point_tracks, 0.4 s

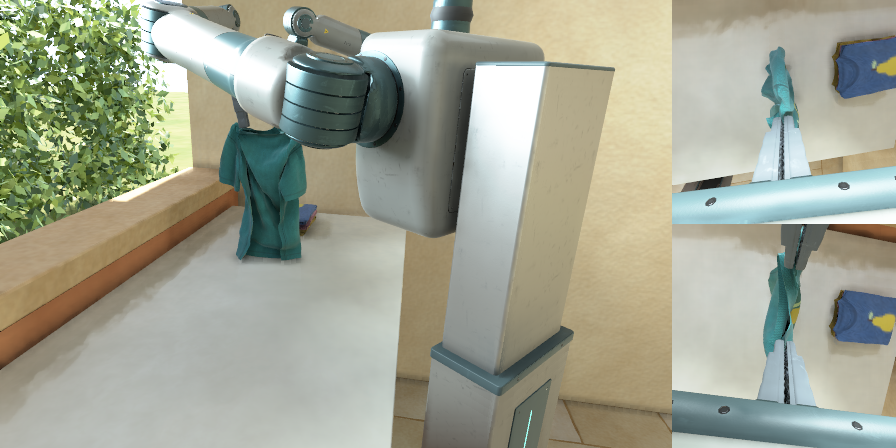R -137 -269 1227, -18 91 38, 17 -35 92, 2. L -253 -277 1243, 14 93 33, 18 -35 92, 3. Base. Camera 1339, 3 -95 -32
0: (291.1, 78.3, 1.181)
1: (283.4, 124.5, 1.216)
2: (285.6, 123.3, 1.237)
10: (233.6, 76.4, 1.202)
11: (244.3, 121.4, 1.253)
12: (241.4, 122.6, 1.232)
base: (0.000, 0.000, 0.000)

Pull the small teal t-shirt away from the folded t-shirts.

0: (290.9, 71.0, 1.176)
1: (283.2, 117.6, 1.212)
2: (285.5, 116.4, 1.233)
10: (233.4, 69.1, 1.198)
11: (244.3, 114.5, 1.249)
12: (241.2, 115.6, 1.227)
